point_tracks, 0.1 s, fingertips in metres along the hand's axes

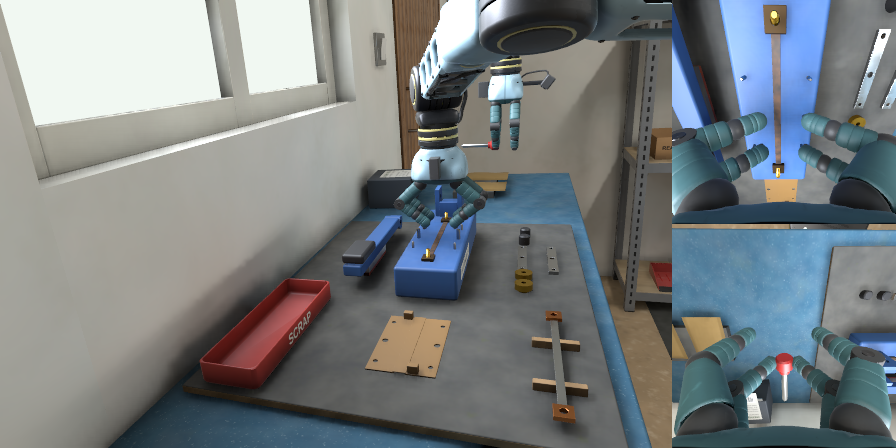R 355 -175 1006, 10 95 30, -35 32 -88, 57, tips 19 -37 131, 19 37 131, -19 16 131, -19 -16 131. L 171 8 771, 11 95 28, 93 1 -37, 29, tips 18 23 109, 19 -23 109, -19 -23 109, -19 22 109. Base. Camera 336, -10 -95 -30
0: (504.8, 80.2, 0.970)
1: (505.0, 136.7, 1.040)
2: (503.7, 142.7, 0.972)
3 thumb: (0.019, -0.037, 0.131)
4 index: (0.019, 0.037, 0.131)
5 middle: (-0.019, 0.016, 0.131)
6 ring: (-0.019, -0.016, 0.131)
10: (437.9, 153.7, 0.737)
11: (456.9, 228.1, 0.762)
12: (426.1, 227.8, 0.780)
13 thumb: (0.018, 0.023, 0.109)
14 index: (0.019, -0.023, 0.109)
15 middle: (-0.019, -0.023, 0.109)
16 ring: (-0.019, 0.022, 0.109)
base: (0.000, 0.000, 0.000)

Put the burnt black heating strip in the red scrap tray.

0: (504.7, 80.1, 0.970)
1: (505.0, 136.7, 1.040)
2: (503.7, 142.7, 0.971)
5 middle: (-0.019, -0.001, 0.124)
6 ring: (-0.019, 0.001, 0.124)
10: (434.8, 170.2, 0.750)
11: (453.2, 242.6, 0.777)
12: (422.6, 241.7, 0.795)
13 thumb: (0.018, 0.022, 0.108)
14 index: (0.019, -0.024, 0.109)
16 ring: (-0.019, 0.023, 0.109)
